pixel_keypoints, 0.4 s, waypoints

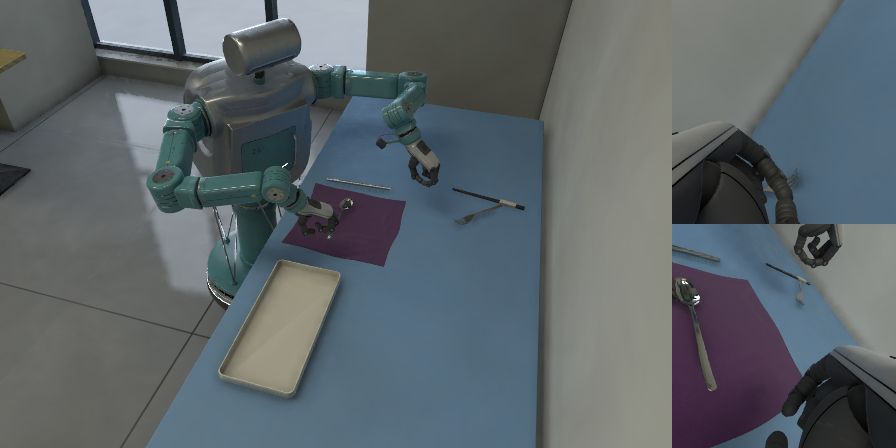R -46 28 1459, 0 75 66, 98 -13 15, 9, tips 18 30 106, 18 64 108, 6 43 74. L 255 -115 1572, 4 73 68, -81 -38 45, 0, tips 17 -39 106, 20 -51 107, 7 -44 66. Base. Camera 1060, 0 -76 -66

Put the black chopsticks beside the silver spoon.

R497421565492475558503468565t499496500i499504500m500500500 L612384529605430531612440521t500514501i498483500m500501508 B500500500
